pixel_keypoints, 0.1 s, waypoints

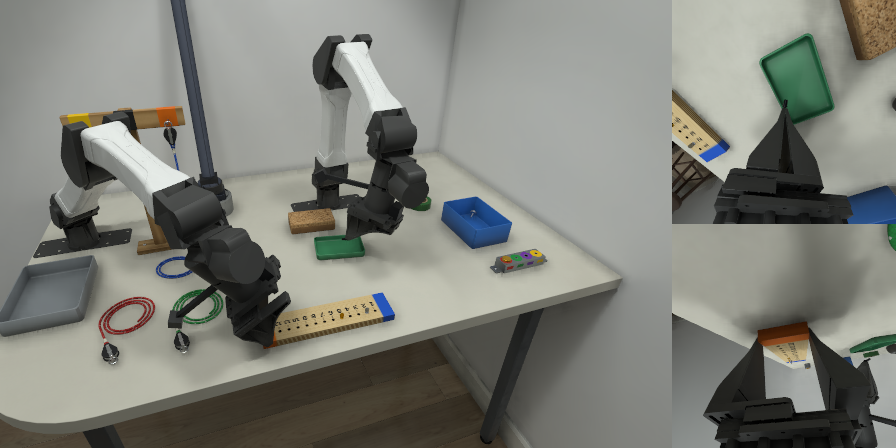R -125 180 690, 55 60 59, -29 -53 80, 59. L 29 23 868, -20 84 51, 47 -37 80, 1. Camera 536, 0 -85 -53

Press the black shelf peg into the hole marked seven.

R377602501429674511424630498 L517440488511516477508519484
